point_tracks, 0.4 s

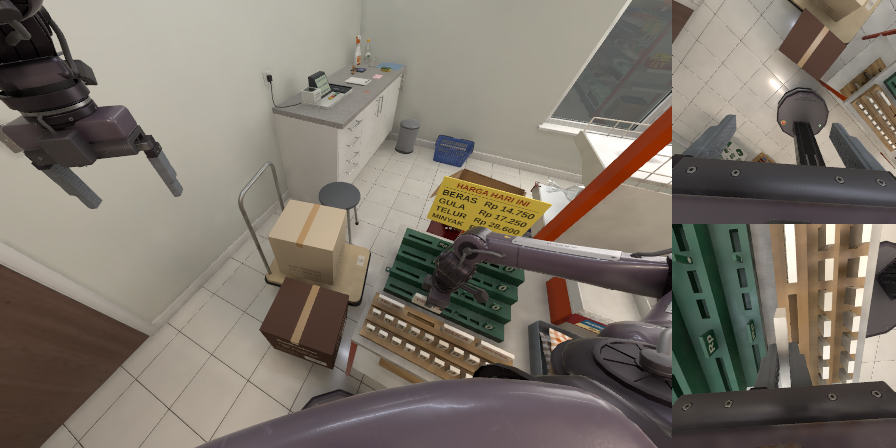R 293 242 702, 0 66 75, -46 66 -59, 11. L -321 -49 356, 0 67 74, 97 -18 16, 110. Base. Head -14 48. Camera 829, 0 -67 -74
0: (442.5, 282.5, 0.612)
1: (429.6, 296.1, 0.711)
2: (427.5, 304.6, 0.693)
10: (65.9, 114.6, 0.267)
11: (177.4, 186.1, 0.367)
12: (86.2, 198.7, 0.346)
base: (0.000, 0.000, 0.000)
head: (-0.239, 0.836)

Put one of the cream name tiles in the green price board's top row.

0: (444.0, 245.4, 0.636)
1: (429.9, 264.4, 0.732)
2: (428.6, 269.3, 0.721)
10: (67.2, 114.5, 0.269)
11: (178.0, 185.7, 0.368)
12: (87.3, 198.3, 0.348)
